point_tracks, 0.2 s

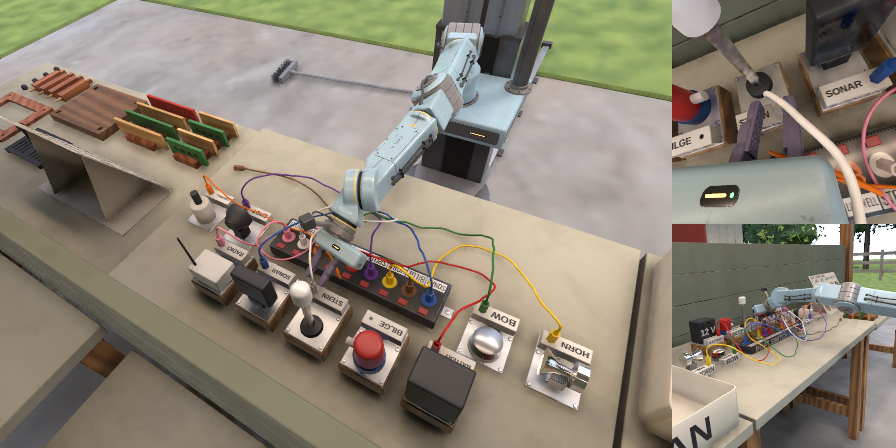R -47 97 772, -52 85 2, -75 -47 45, 23. Camera 768, -9 -63 -77
0: (343.1, 220.5, 0.770)
1: (319.7, 277.3, 0.763)
2: (304.0, 265.8, 0.782)

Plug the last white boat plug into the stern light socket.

0: (348.7, 209.3, 0.752)
1: (326.5, 267.6, 0.751)
2: (310.4, 256.3, 0.771)
